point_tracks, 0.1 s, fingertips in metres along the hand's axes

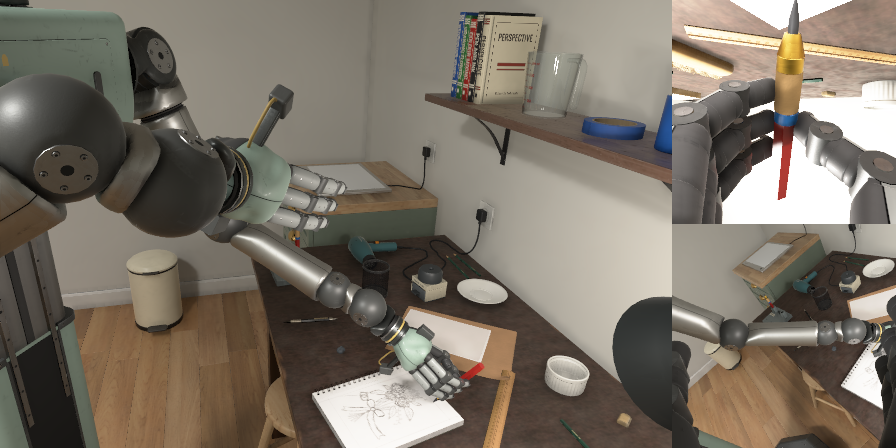R -72 -58 569, 19 -12 97, 87 49 -11, 126, tips 0 -75 145, 23 74 147, 0 74 147, -23 74 147. L 242 321 976, 76 65 -1, 32 -36 88, 7, tips 0 14 144, 23 -12 146, 0 -11 146, -23 -11 147. Base. Camera 1520, 3 -92 -38
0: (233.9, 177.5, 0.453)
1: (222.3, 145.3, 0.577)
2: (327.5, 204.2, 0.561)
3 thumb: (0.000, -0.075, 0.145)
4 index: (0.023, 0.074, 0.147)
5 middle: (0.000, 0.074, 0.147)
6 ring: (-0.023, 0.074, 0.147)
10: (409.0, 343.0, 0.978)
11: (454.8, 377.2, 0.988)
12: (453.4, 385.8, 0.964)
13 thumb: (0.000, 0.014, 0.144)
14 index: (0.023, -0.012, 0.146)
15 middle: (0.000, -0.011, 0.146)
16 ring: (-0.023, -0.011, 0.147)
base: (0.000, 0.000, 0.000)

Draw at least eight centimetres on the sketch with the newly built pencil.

0: (233.7, 177.4, 0.452)
1: (222.2, 145.4, 0.577)
2: (327.4, 204.2, 0.561)
10: (408.9, 344.8, 0.980)
11: (454.5, 380.1, 0.987)
12: (453.5, 386.5, 0.970)
13 thumb: (0.000, -0.011, 0.131)
14 index: (0.023, 0.004, 0.139)
15 middle: (0.000, 0.005, 0.138)
16 ring: (-0.023, 0.005, 0.140)
